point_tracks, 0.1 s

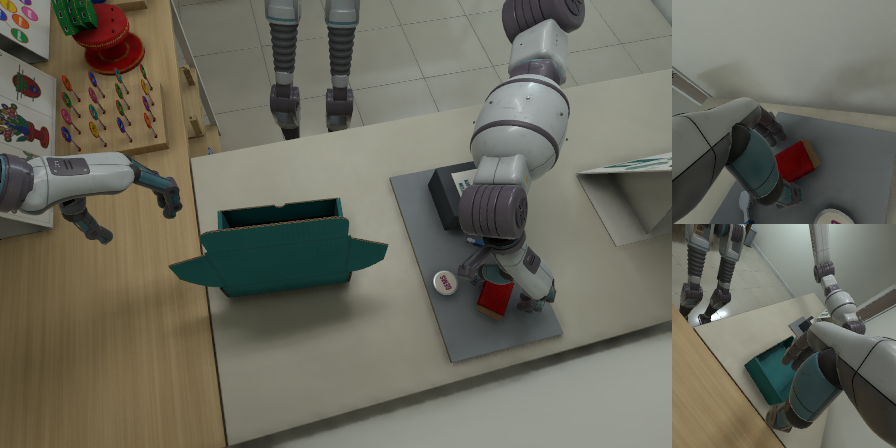R -312 -10 619, 6 53 85, 84 -49 24, 77, tips 21 9 153, 29 106 155, 6 107 154. L 330 134 800, -4 40 91, -90 -41 14, 78, tips 21 -9 153, 30 -107 155, 5 -107 154. Base. Camera 1633, 4 -40 -92
0: (87.5, 166.6, 0.518)
1: (102.1, 232.3, 0.608)
2: (162.7, 201.8, 0.631)
3: (0.021, 0.009, 0.153)
4: (0.029, 0.106, 0.155)
5: (0.006, 0.107, 0.154)
10: (529.4, 272.8, 0.691)
11: (476.9, 279.7, 0.807)
12: (524.1, 301.2, 0.793)
13: (0.021, -0.009, 0.153)
14: (0.030, -0.107, 0.155)
15: (0.005, -0.107, 0.154)
base: (0.000, 0.000, 0.000)

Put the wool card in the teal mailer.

0: (88.4, 166.7, 0.520)
1: (102.8, 232.1, 0.610)
2: (163.2, 201.7, 0.633)
10: (525.0, 274.1, 0.705)
11: (474.1, 280.8, 0.822)
12: (520.4, 301.9, 0.808)
